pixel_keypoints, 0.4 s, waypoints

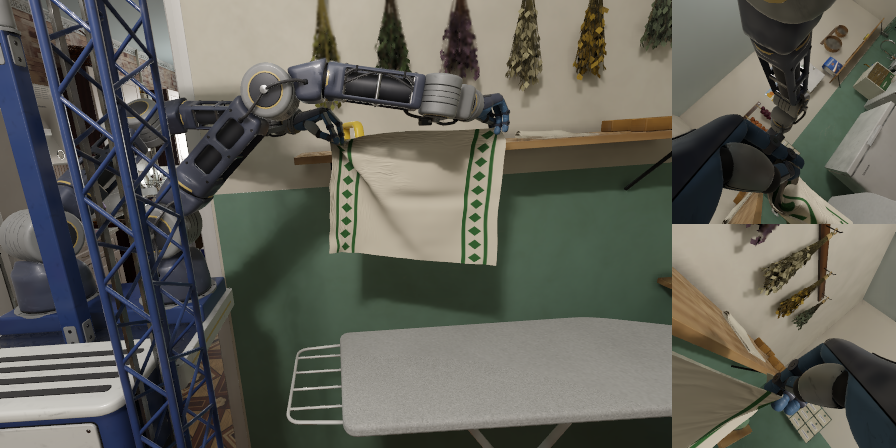R 359 -215 821, 60 59 54, 55 -79 25, 0, tips 11 54 99, 18 38 104, 4 32 101, -11 38 102. L 0 -192 830, 65 75 -12, -62 61 49, 0, tips 10 -40 103, 18 -41 105, 2 -43 107, -9 -38 100. Camera 1470, -7 -97 -24

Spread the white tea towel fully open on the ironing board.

R636303503t508523483i498481488m501495497r500500500 L466326503496386503502377503t508467478i496523487m502516490r500501500
